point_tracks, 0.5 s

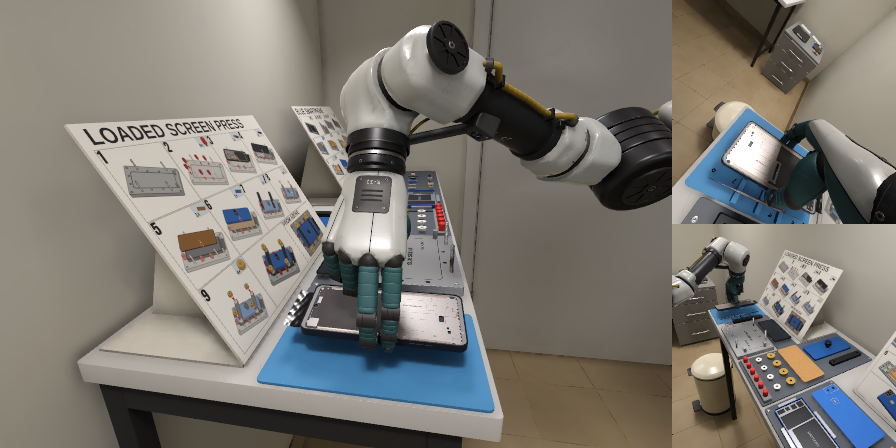R 50 87 362, 6 89 44, -23 45 -87, 70, tips 15 5 124, 24 89 125, 7 90 125, -10 43 56, -22 41 51. Base. Camera 240, -6 -95 -31
0: (383.8, 199.8, 0.309)
1: (387.2, 280.8, 0.401)
2: (377.8, 337.9, 0.323)
3: (0.015, 0.005, 0.124)
4: (0.024, 0.089, 0.125)
5: (0.007, 0.090, 0.125)
6: (-0.010, 0.043, 0.056)
7: (-0.022, 0.041, 0.051)
base: (0.000, 0.000, 0.000)

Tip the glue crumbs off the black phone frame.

0: (387.3, 235.6, 0.311)
1: (388.0, 326.3, 0.383)
2: (379.2, 374.8, 0.313)
3: (0.016, 0.023, 0.123)
4: (0.023, 0.080, 0.126)
5: (0.006, 0.081, 0.125)
6: (-0.011, 0.042, 0.056)
7: (-0.021, 0.041, 0.051)
